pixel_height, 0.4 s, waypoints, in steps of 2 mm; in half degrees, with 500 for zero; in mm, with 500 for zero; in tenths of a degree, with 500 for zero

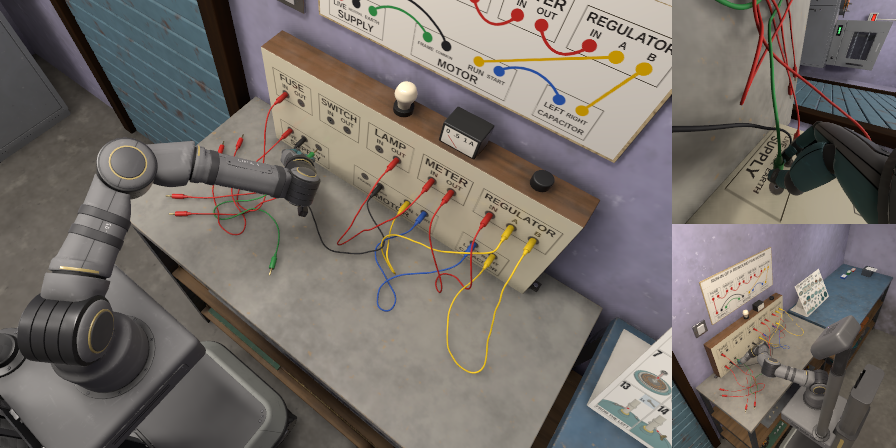R -71 869 694, 48 61 62, -80 2 59, 1, tips 13 29 104, 13 48 105, 5 38 53. Base. Camera 1739, 0 86 51, 100 0 0

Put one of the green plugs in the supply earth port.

R309155435500500500499t501518493i504482492m500500500 B500500500
